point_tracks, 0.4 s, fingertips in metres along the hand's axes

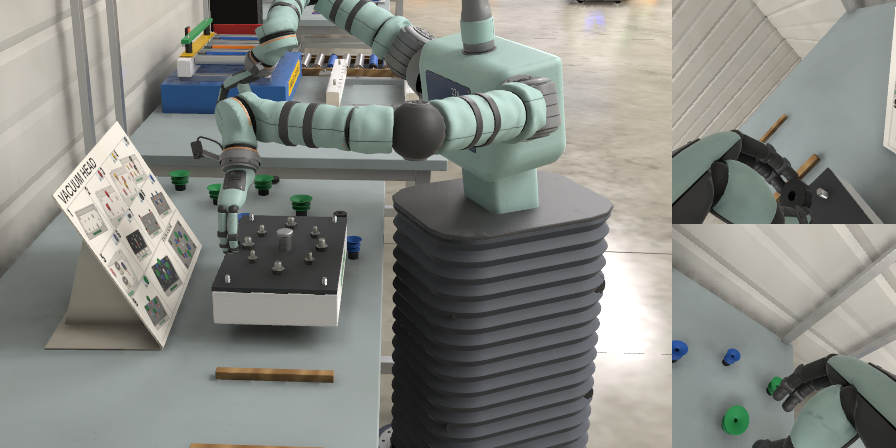R -212 -230 2030, 0 93 37, -88 -17 44, 37, tips 13 15 104, 20 64 105, 5 64 105. L -167 28 1514, 1 93 37, 2 -37 93, 22, tips 13 -22 105, 20 -57 105, 5 -57 105. Base. Camera 750, 0 -93 -37
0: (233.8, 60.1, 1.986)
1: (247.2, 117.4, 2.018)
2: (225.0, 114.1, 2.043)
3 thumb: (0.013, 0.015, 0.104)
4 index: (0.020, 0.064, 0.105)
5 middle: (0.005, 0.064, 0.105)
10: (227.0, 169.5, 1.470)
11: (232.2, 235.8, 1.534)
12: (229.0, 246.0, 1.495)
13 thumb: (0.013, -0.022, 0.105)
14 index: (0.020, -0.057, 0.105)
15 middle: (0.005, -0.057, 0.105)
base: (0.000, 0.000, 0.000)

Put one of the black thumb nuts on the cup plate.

0: (233.8, 60.1, 1.987)
1: (247.3, 117.3, 2.018)
2: (224.9, 114.0, 2.044)
3 thumb: (0.013, 0.014, 0.104)
10: (222.0, 173.2, 1.455)
11: (226.0, 242.0, 1.512)
12: (224.5, 248.7, 1.486)
13 thumb: (0.014, -0.033, 0.102)
14 index: (0.019, -0.052, 0.104)
15 middle: (0.005, -0.052, 0.104)
